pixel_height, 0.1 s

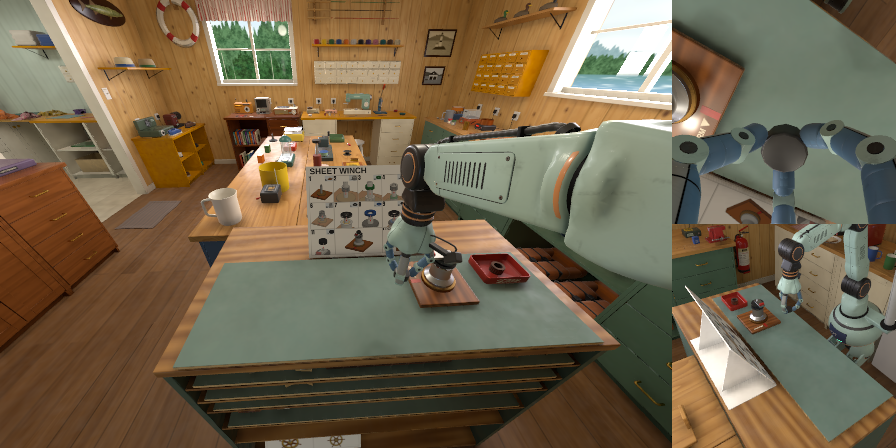R 153 383 362, 0 100 1, -100 0 -7, 29, tips 0 -23 146, 20 11 146, -20 11 146. Base. Head -2 34. Camera 523, 0 57 82, 100 0 0

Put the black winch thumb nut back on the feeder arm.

R411258170500489499485t500510496i488493494m512493494 B500500500
